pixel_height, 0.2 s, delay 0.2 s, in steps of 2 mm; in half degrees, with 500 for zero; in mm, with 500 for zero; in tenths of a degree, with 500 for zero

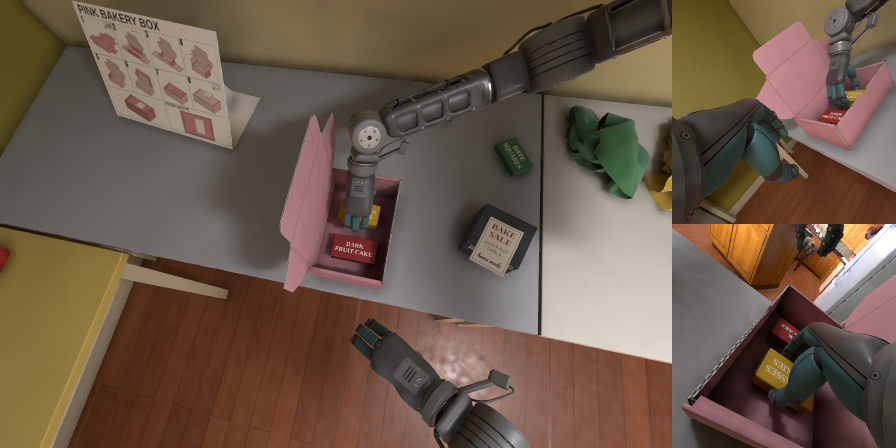R 6 732 270, 0 100 0, -21 0 -98, 50, tips 16 13 124, 21 79 125, 4 78 125, -12 78 121. L 30 613 -22, -29 93 23, 70 37 -61, 49, tips 15 -15 124, 21 -79 125, 4 -79 125, -13 -79 122. Base. Camera 1545, -8 95 31, 100 9 0

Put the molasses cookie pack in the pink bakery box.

R363214402500500501502t500498500i500502500m500502500r500502500 L380338466500500500501t500500500i500500500m500500500 B500500500
